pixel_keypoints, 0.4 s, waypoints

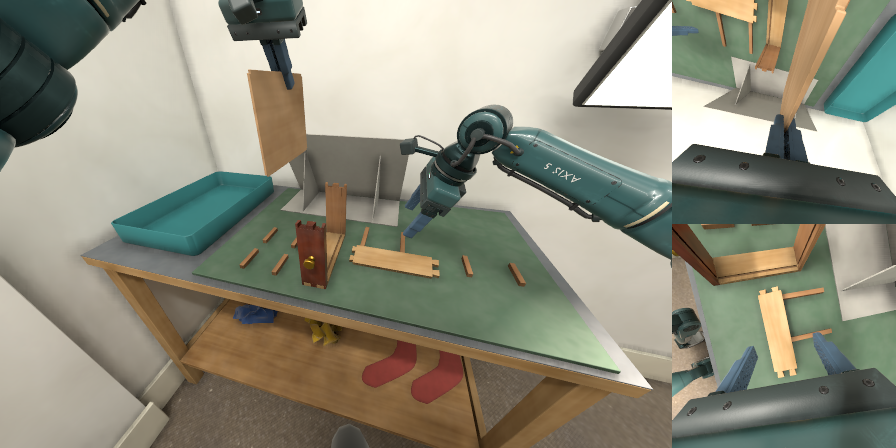R 163 -14 489, -28 61 74, 25 -70 67, 78. L -94 -266 415, 13 47 87, -97 -13 21, 3. Base. Camera 410, 0 -84 -53

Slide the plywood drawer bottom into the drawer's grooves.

R609426499 L465175521477300514487301517 B500500500
